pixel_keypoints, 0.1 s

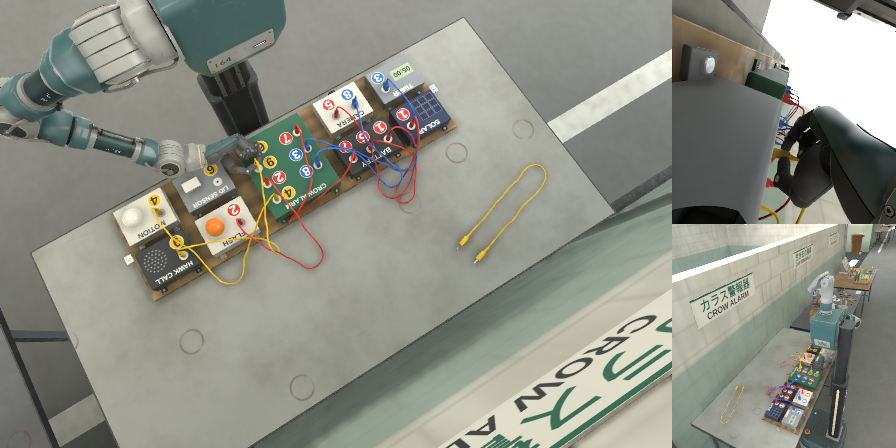R -197 -153 1192, 85 49 20, 47 -87 14, 0, tips 16 35 106, 19 55 108, 7 45 63, -10 43 55, -22 42 51. Base. Camera 1187, 0 -24 -97

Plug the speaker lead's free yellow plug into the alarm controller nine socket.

R384376505422418506426408506t505524484i505477482m500500501r500500500l501500501 B500500500
